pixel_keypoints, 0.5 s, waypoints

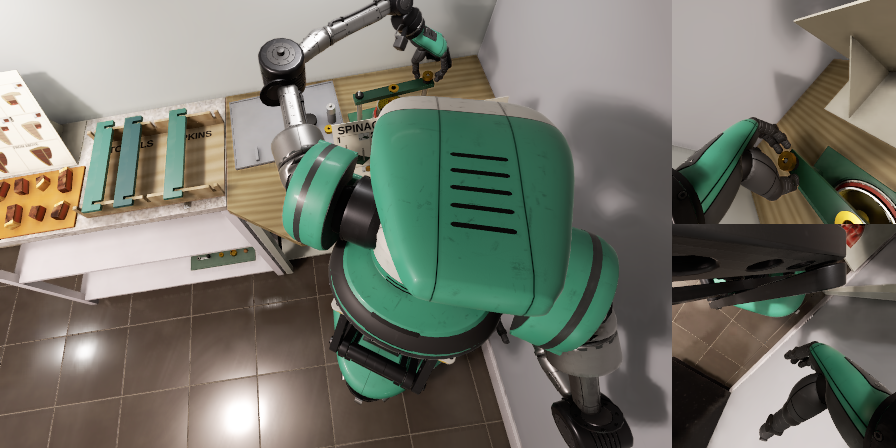R 427 284 926, 27 96 6, 4 -7 100, 96, tips 15 -12 123, 21 106 124, 4 106 125, -13 107 122, -28 104 102. L 258 -421 974, 8 39 92, -99 -10 12, 39, tips 15 -20 125, 24 -74 125, 6 -74 126, -10 -42 60, -22 -41 54. Base. Camera 1778, -8 -40 -91

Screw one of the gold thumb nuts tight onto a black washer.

R646593499667669500649645500 L598219498581285488599266509t500501500i500499500m500499500r500502505l500501503 B500500500
